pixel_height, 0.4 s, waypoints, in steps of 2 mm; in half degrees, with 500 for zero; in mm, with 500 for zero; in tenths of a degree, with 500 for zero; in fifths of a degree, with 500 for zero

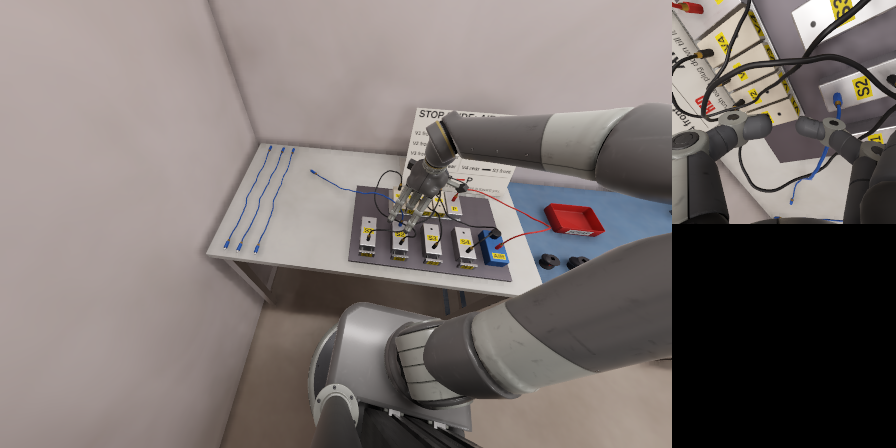R 272 573 479, 10 97 22, -59 24 -77, 23, tips 0 -24 158, 30 128 154, 0 22 160, -30 123 159. Base. Head 13 57. Camera 1546, 0 84 54, 100 0 0

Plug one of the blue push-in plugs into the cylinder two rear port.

R433169525513500473499t500500500i500502497m500500500r500502498 B500500500
